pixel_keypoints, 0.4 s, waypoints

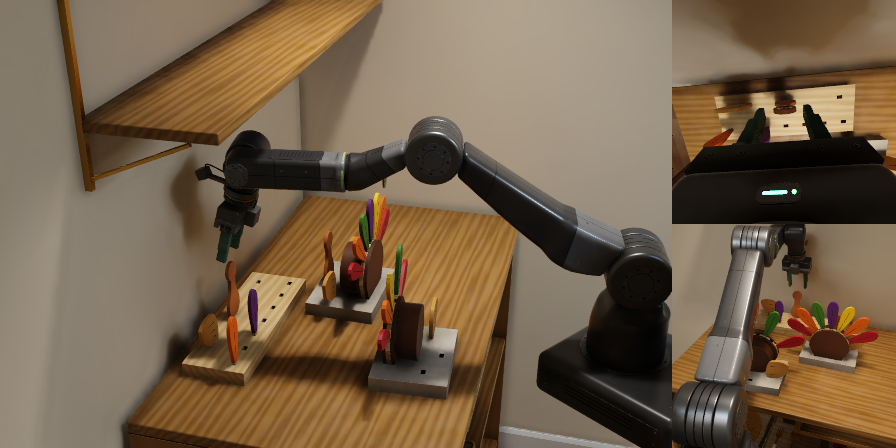R -221 52 1860, -23 84 49, 29 -42 86, 54. Base. Camera 1046, -2 -90 -44

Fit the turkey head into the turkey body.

R406495512388580512401555512
